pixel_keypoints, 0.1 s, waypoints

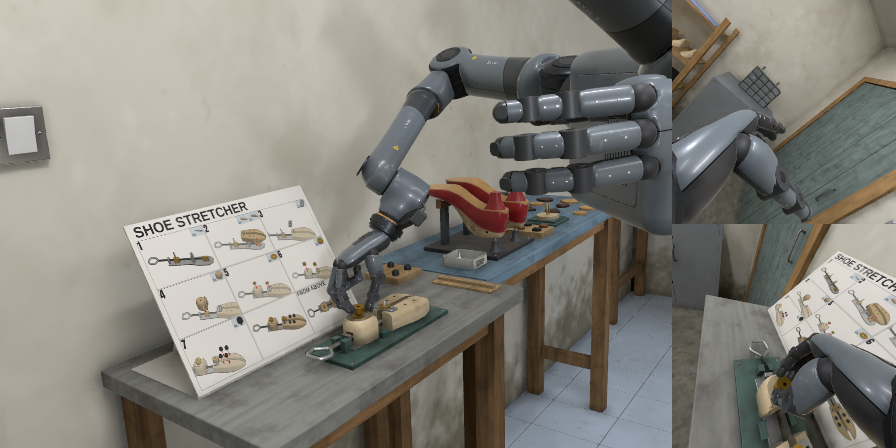R 43 146 1123, 7 100 5, -99 7 -14, 18, tips 18 31 122, 25 64 124, 6 67 123, -14 43 56. L 146 -77 469, -88 1 47, 45 -23 86, 96, tips 17 13 122, 29 -106 123, 6 -107 125, -18 -107 121. Base. Camera 465, -6 -97 -22

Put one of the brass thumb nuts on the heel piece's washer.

R519522495535618501511622500t500499500i500501500m500501500r500500500 L867323502m500500500 B500500500
